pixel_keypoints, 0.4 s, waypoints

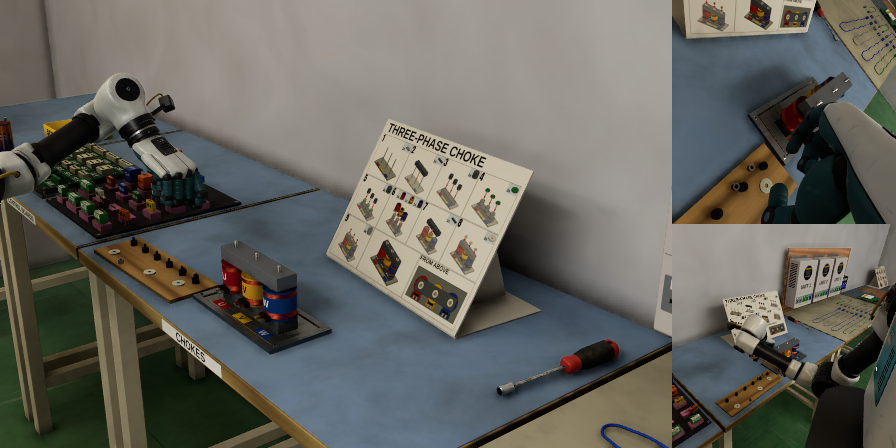R -280 -24 1584, 0 94 35, 87 17 -47, 19, tips 17 23 106, 17 71 107, 6 44 75, -10 40 66, -21 39 60. Base. Camera 663, -1 -94 -35

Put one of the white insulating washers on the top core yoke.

R337479490336570491349578491t500500500i500500500m500500500r500500500l500500500 B500500500
